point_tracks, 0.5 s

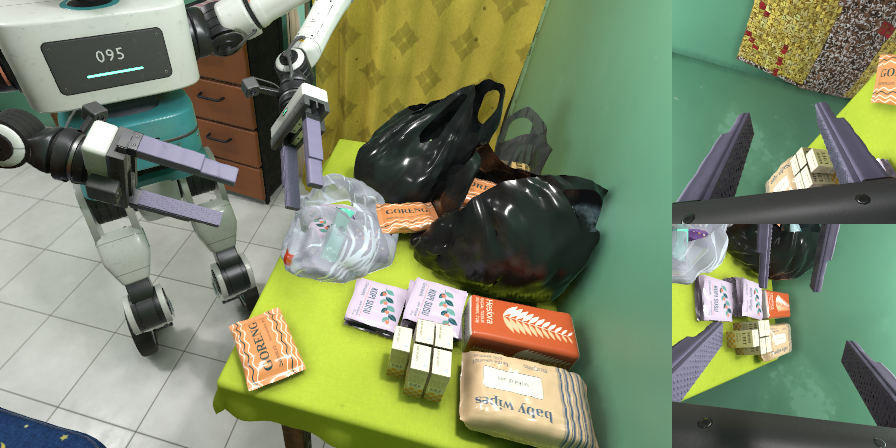R -166 -36 583, 92 27 30, 39 -41 -82, 120. L -51 -51 642, 10 90 -43, -53 42 74, 64. Camera 674, 2 -74 -67
0: (129.0, 171.6, 0.547)
1: (211.8, 218.4, 0.640)
2: (227.1, 172.1, 0.525)
10: (297.9, 129.7, 0.695)
11: (290.3, 202.6, 0.673)
12: (315.3, 177.3, 0.611)

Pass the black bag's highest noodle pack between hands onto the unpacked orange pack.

0: (129.0, 171.7, 0.547)
1: (211.8, 218.4, 0.640)
2: (227.1, 172.2, 0.525)
10: (302.3, 121.4, 0.716)
11: (300.1, 195.7, 0.695)
12: (358.4, 160.9, 0.664)
